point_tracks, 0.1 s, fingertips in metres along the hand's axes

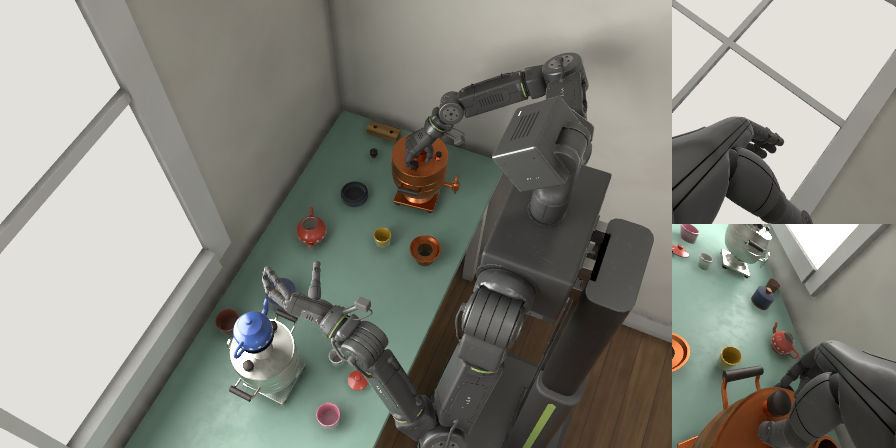R 235 -175 1876, 9 53 84, -95 30 -9, 27, tips 12 12 104, 13 66 105, 5 37 62, -9 34 56, -18 33 50. L -84 87 1273, -28 -81 52, 94 -11 32, 81, tips 13 10 103, 18 -89 104, 3 -90 105, -11 -90 102, -24 -88 86. Base. Camera 1748, -9 -53 -84
0: (418.0, 134.4, 1.775)
1: (424.9, 159.3, 1.878)
2: (409.6, 164.1, 1.874)
3 thumb: (0.012, 0.012, 0.104)
4 index: (0.013, 0.066, 0.105)
5 middle: (0.005, 0.037, 0.062)
6 ring: (-0.009, 0.034, 0.056)
7 little: (-0.018, 0.033, 0.050)
10: (307.5, 322.9, 1.210)
11: (316.4, 264.5, 1.289)
12: (266.4, 271.5, 1.257)
13 thumb: (0.013, 0.010, 0.103)
14 index: (0.018, -0.089, 0.104)
15 middle: (0.003, -0.090, 0.105)
16 ring: (-0.011, -0.090, 0.102)
17 little: (-0.024, -0.088, 0.086)
base: (0.000, 0.000, 0.000)

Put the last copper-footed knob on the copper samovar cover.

0: (418.2, 128.4, 1.753)
1: (425.2, 153.9, 1.856)
2: (409.6, 158.7, 1.852)
4 index: (0.013, 0.067, 0.105)
10: (307.5, 322.9, 1.210)
11: (316.5, 264.6, 1.289)
12: (266.5, 271.6, 1.257)
